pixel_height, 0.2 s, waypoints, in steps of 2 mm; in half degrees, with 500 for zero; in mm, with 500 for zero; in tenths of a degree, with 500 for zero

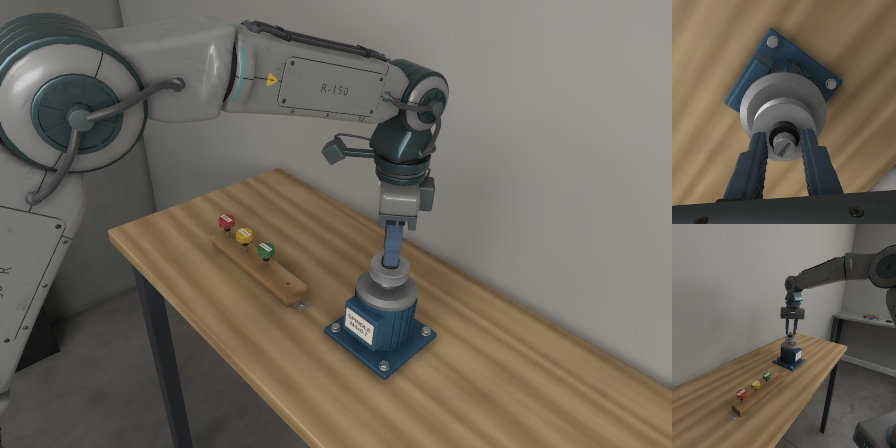R 99 406 552, 2 100 1, 10 -1 99, 26. Base. Camera 1437, 3 55 83, 100 -5 0

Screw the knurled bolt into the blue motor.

R391249515499440500500 B500500500
